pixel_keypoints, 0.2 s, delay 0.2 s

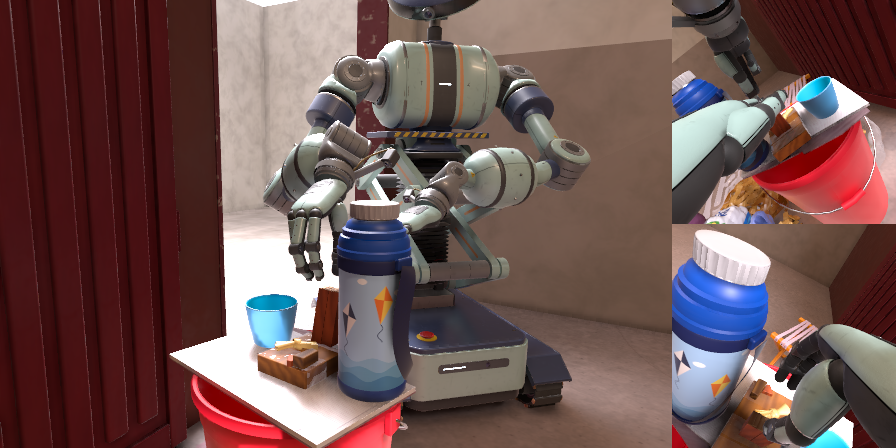R -15 64 679, 7 100 -3, -57 2 -82, 40, tips 15 19 124, 24 74 125, 6 75 125, -10 40 66. L 100 88 836, -20 98 -6, 64 17 75, 27, tips 55 -104 75, 27 -144 97, 4 -148 108, -17 -145 98. Camera 634, 1 -99 -16

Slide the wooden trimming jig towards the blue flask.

R488441511507561509480567507t500500500i500500500m500500500r500500499 L568474499563575502547571497t501500500i500500500m500494493r500500500
